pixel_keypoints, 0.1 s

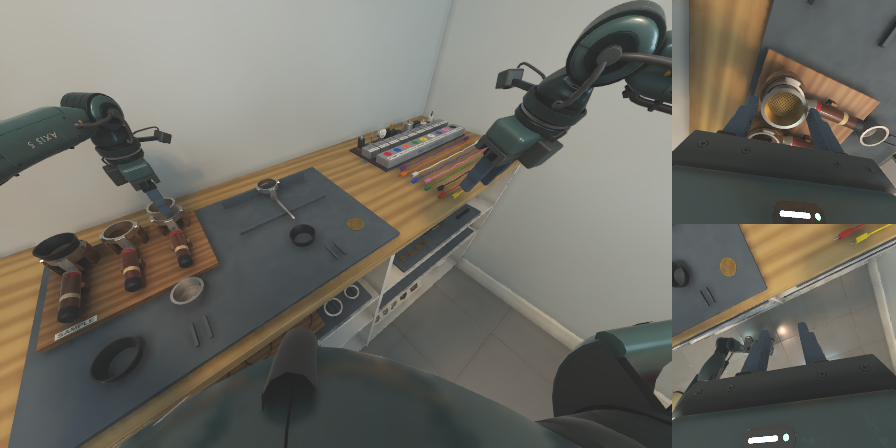R 259 -79 409, -12 50 86, 90 -30 31, 39. L -433 -52 548, 0 71 70, 74 47 -49, 68. Base. Camera 456, 0 -72 -70

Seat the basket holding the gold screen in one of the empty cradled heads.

R698347500 L291397494329477495317454495 B500500500
